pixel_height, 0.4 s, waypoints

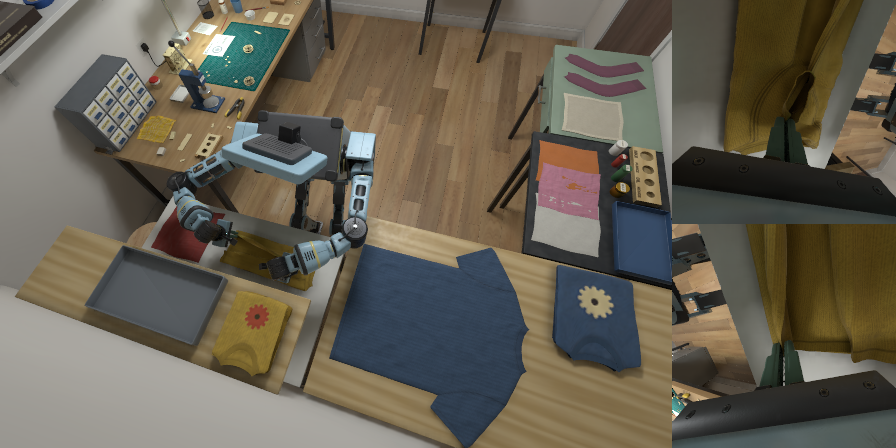R -554 1338 642, 17 91 36, -26 40 -88, 4. L -276 1317 473, 5 94 35, 30 -35 89, 2. Base. Camera 1382, -6 89 45, 100 7 0

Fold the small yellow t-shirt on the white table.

R234234041503500499502 L292269049502500498498
